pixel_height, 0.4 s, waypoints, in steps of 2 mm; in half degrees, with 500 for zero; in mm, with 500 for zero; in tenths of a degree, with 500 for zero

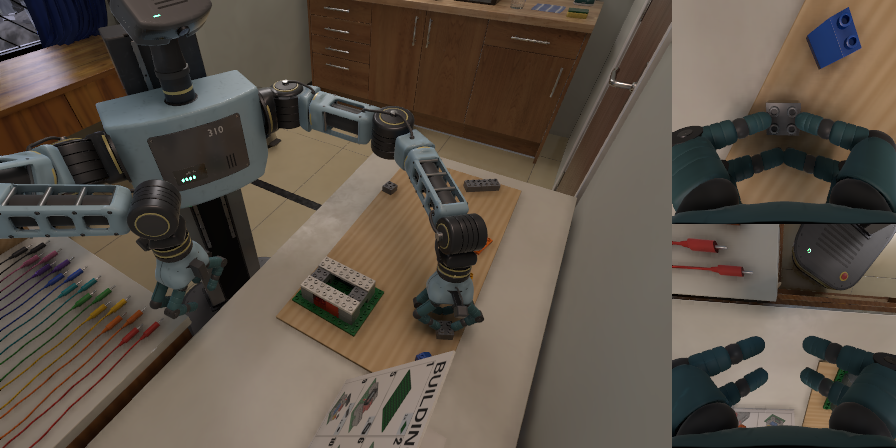R -269 575 403, 0 100 0, 46 0 89, 32, tips 19 -24 109, 19 24 109, -19 24 109, -19 -24 109. L 206 677 401, -1 97 -23, -100 0 6, 20, tips 19 17 109, 19 -19 109, -19 -7 104, -19 6 103. Base. Camera 1451, -1 69 72, 100 2 0

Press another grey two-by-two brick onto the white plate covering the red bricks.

R197297438500501500501t500500500i500500500m500500500r500500500 L427307414500512500485t500494498i500509496m500498502r500503502 B500500500
